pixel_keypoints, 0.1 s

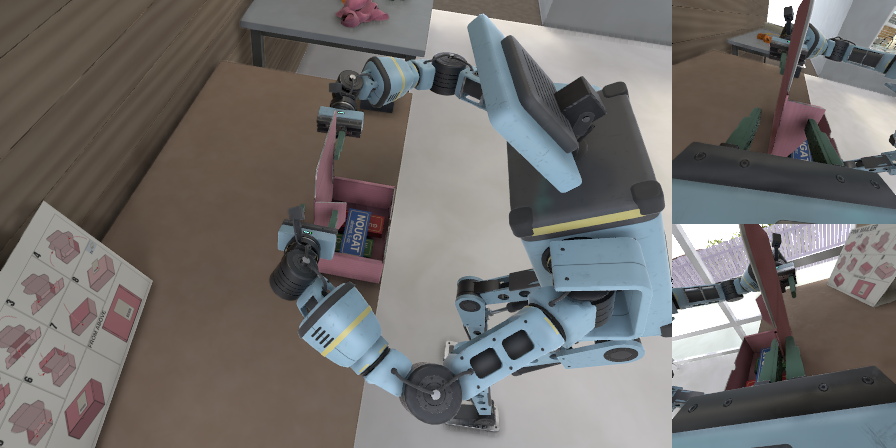R -6 -170 1169, -18 88 -44, -98 -16 8, 7. L -39 -23 1043, 18 -56 81, 98 18 -9, 62. Base. Camera 1762, 6 -64 -77

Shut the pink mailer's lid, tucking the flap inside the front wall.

R508337500502396501494394500 L472533502502490503466478500 B500500500
